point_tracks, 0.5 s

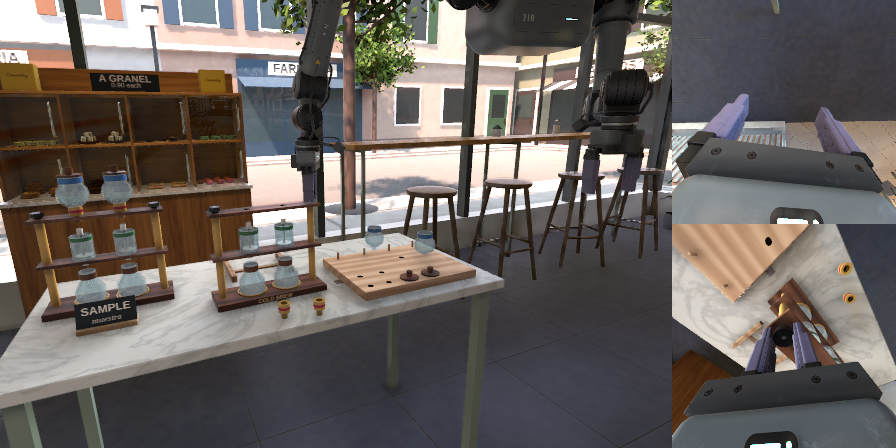R -72 -78 1086, 2 97 25, -8 25 -96, 27. L 604 -82 872, 2 97 25, 98 -7 20, 94. Base. Camera 1181, -2 -97 -25
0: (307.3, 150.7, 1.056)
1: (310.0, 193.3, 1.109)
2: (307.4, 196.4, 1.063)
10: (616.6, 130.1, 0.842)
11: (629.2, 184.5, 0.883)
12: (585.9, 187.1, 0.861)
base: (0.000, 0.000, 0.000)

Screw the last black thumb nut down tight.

0: (307.2, 150.7, 1.056)
1: (314.8, 194.2, 1.093)
2: (302.5, 195.4, 1.078)
